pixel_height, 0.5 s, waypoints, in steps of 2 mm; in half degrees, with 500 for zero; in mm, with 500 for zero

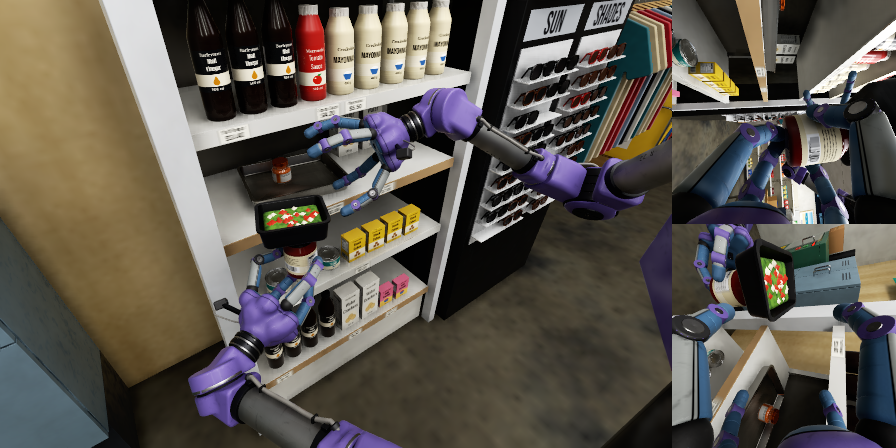R -23 335 658, -90 40 -17, -39 -56 74, 180, tips 0 -100 179, 100 0 179, 0 100 179, -100 0 179. L -87 511 533, 46 -14 88, -67 -70 24, 46, tips 0 56 178, 9 0 177, -1 -10 177, -56 -2 178. Camera 1446, -1 59 81, 100 2 0

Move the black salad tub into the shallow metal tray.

R320174578514485501501t500500500i500500500m500500500r500501501 L301268468500500500485t500476492i473500479m501528479r530514490
